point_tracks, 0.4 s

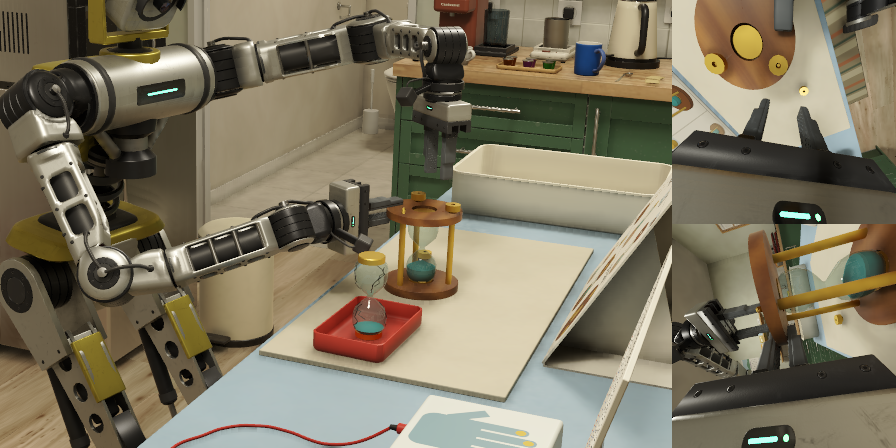R 96 -26 1848, 79 -16 60, -3 96 29, 12. L 174 -93 1896, -3 96 29, -46 -27 85, 40. Base. Camera 1451, 3 -96 -29
0: (335.8, 218.3, 1.776)
1: (393.4, 197.9, 1.844)
2: (392.5, 216.3, 1.853)
10: (441.4, 98.0, 1.861)
11: (428.2, 164.1, 1.922)
12: (447.1, 172.2, 1.871)
base: (0.000, 0.000, 0.000)

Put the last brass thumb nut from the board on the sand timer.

0: (335.7, 218.2, 1.776)
1: (393.2, 201.1, 1.845)
2: (392.6, 212.8, 1.851)
10: (434.1, 109.2, 1.920)
11: (412.8, 175.4, 1.961)
12: (446.8, 178.5, 1.949)
